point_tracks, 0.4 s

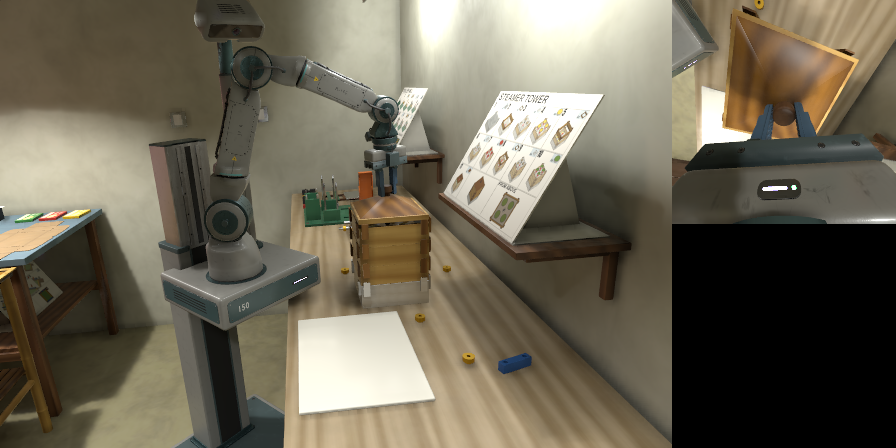R 144 -93 1305, 9 94 33, 88 -23 42, 29. Base. Camera 615, -6 -95 -29
0: (384.0, 147.3, 1.265)
1: (379.0, 191.6, 1.294)
2: (393.5, 188.0, 1.315)
base: (0.000, 0.000, 0.000)

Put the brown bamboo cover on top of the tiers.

0: (384.2, 150.6, 1.268)
1: (383.5, 193.6, 1.303)
2: (389.4, 192.1, 1.312)
